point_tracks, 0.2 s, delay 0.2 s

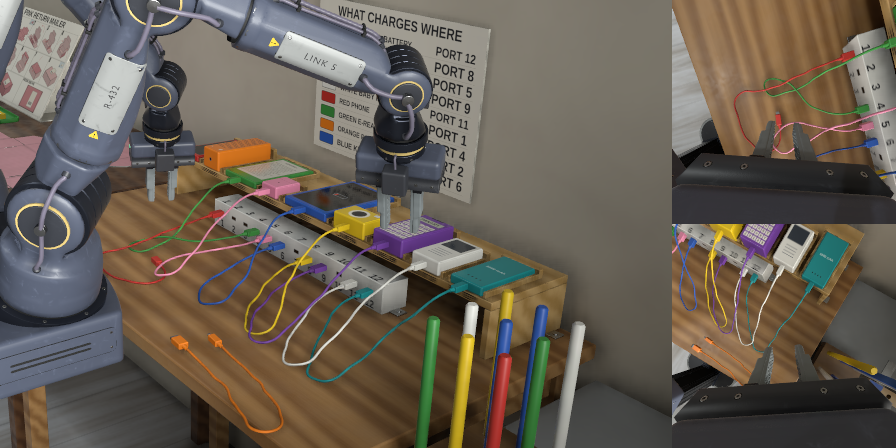R 88 -5 1248, 4 76 65, 96 14 -22, 30. L -322 -57 1668, -14 79 60, 95 -6 30, 25. Base. Camera 696, 5 -93 -35
0: (399.6, 148.3, 1.170)
1: (381.2, 216.7, 1.253)
2: (417.1, 221.8, 1.242)
10: (161.4, 136.6, 1.596)
11: (172.2, 191.2, 1.675)
12: (147.6, 192.5, 1.661)
base: (0.000, 0.000, 0.000)

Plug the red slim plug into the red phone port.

0: (400.1, 148.6, 1.171)
1: (381.3, 217.0, 1.254)
2: (417.2, 222.2, 1.243)
10: (162.3, 171.6, 1.616)
11: (169.0, 226.1, 1.689)
12: (146.2, 230.0, 1.666)
